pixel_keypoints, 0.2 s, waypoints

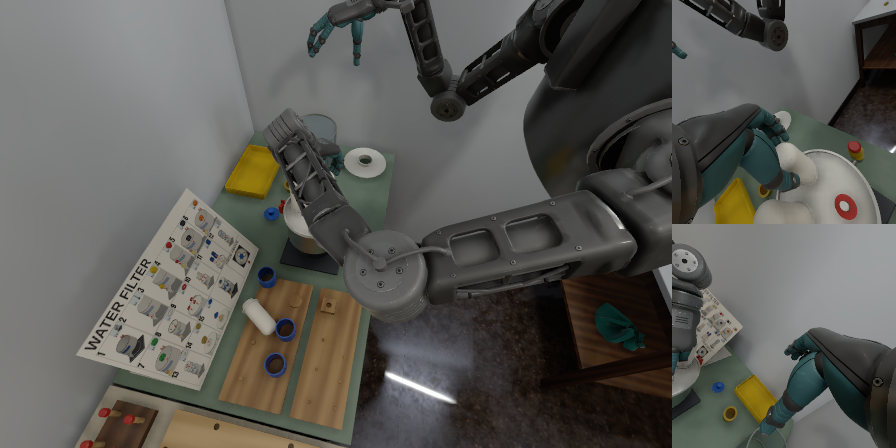R -2 -420 756, -28 58 76, -94 -3 -33, 96, tips 15 -12 123, 21 106 124, 4 106 125, -13 107 122. L -25 -122 788, -3 57 82, -61 64 -47, 52, tips 15 -13 125, 24 -80 125, 6 -80 125, -10 -42 60. Base. Camera 1638, 3 -57 -82

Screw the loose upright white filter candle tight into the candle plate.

R513167500519256500476241500t500500500r500500500 L489374499487443498492416501t500500500i500500500m500500500r500501504 B500500500
